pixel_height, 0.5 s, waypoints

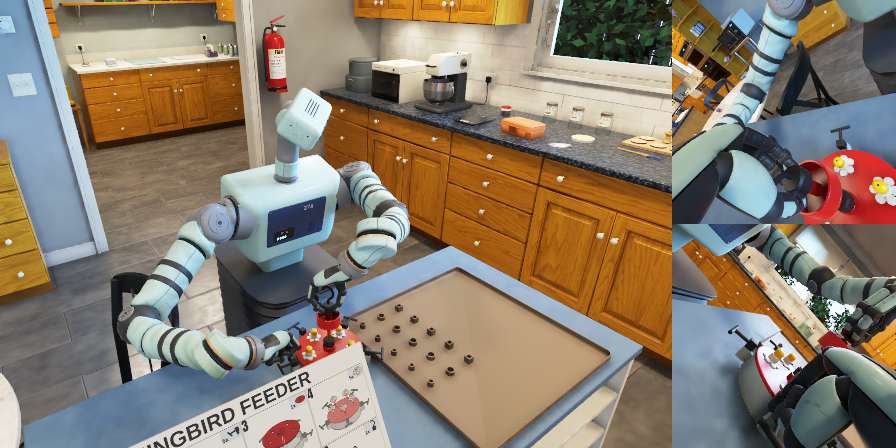R -106 710 761, 33 91 27, 70 -42 58, 0, tips 18 37 68, 15 40 104, 5 37 63. L -23 596 792, 0 100 0, 100 0 -10, 16, tips 12 -24 104, 21 -54 105, 5 -51 105. Base. Camera 752, 0 45 89, 100 1 0

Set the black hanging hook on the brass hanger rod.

R289358041t501500500i499500500m500500500 L327306155500500499506t500503500i500497500m500496500 B500500500
